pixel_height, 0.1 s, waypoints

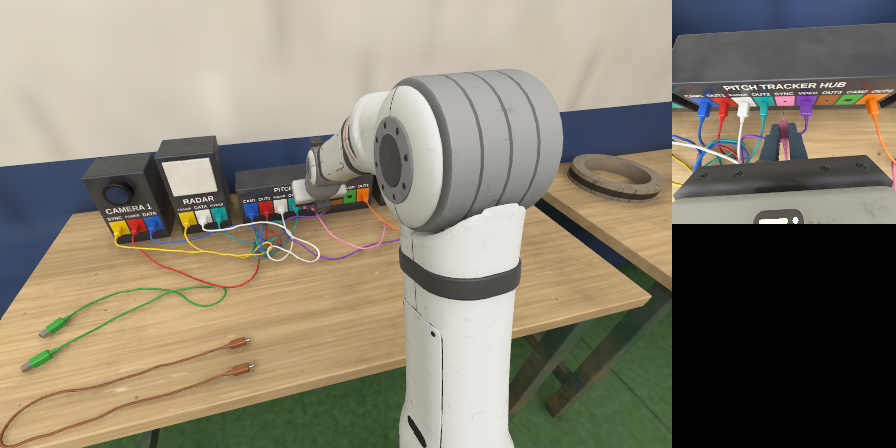R -57 442 652, -20 77 60, 95 0 31, 12. Base. Head -12 38. Camera 530, 0 61 79, 100 0 0

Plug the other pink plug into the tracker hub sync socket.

R311207059500508500488 B500500500 E504502
